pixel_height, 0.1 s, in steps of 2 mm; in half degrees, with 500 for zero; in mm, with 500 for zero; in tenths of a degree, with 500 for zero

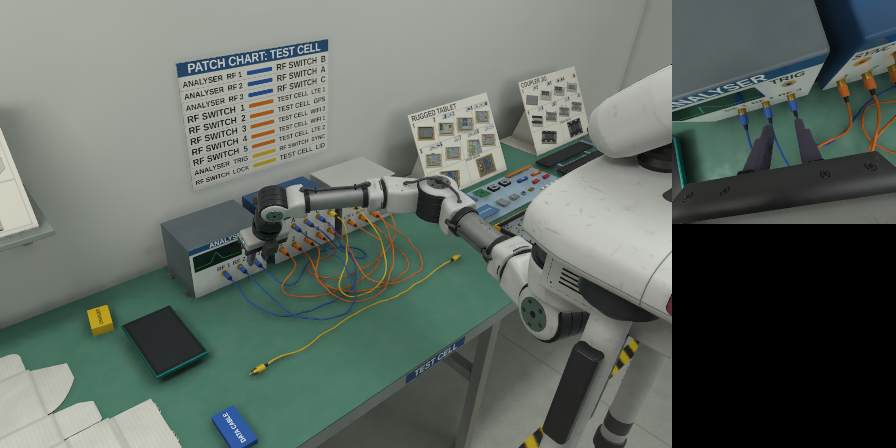R -182 772 1084, -25 90 35, 81 0 59, 30. Base. Camera 1666, 1 52 85, 100 -2 0

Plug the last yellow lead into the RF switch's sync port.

R277251455499517499502 B500500500
